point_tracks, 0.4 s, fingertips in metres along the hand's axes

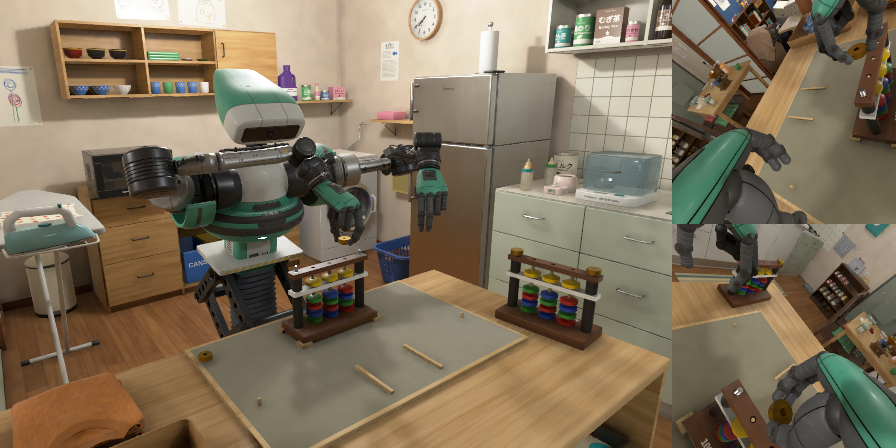R 22 31 1111, 2 96 28, 88 12 -46, 21, tips 15 27 125, 23 61 125, 6 63 126, -10 43 56, -22 41 51. L 224 -4 1215, 2 96 27, 7 -27 96, 54, tips 15 -12 125, 23 -81 126, 6 -81 126, -10 -40 66, -21 -39 59. Base. Camera 557, -2 -96 -27
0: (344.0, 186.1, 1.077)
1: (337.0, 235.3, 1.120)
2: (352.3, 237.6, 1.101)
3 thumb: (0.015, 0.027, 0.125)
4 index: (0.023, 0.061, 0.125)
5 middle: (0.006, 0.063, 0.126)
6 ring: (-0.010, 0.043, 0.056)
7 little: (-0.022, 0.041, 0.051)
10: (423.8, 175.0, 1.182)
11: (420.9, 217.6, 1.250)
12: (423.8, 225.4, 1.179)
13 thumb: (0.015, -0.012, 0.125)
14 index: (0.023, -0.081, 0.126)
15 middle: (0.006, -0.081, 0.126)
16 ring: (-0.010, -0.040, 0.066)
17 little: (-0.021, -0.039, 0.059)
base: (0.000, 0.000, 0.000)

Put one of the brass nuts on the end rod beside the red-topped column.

0: (358.3, 189.1, 1.117)
1: (353.9, 236.9, 1.156)
2: (363.5, 238.3, 1.144)
3 thumb: (0.016, 0.043, 0.121)
4 index: (0.023, 0.054, 0.123)
5 middle: (0.006, 0.055, 0.123)
6 ring: (-0.011, 0.042, 0.056)
7 little: (-0.021, 0.041, 0.052)
10: (424.0, 175.0, 1.182)
11: (421.0, 217.6, 1.250)
12: (424.0, 225.3, 1.179)
15 middle: (0.006, -0.082, 0.126)
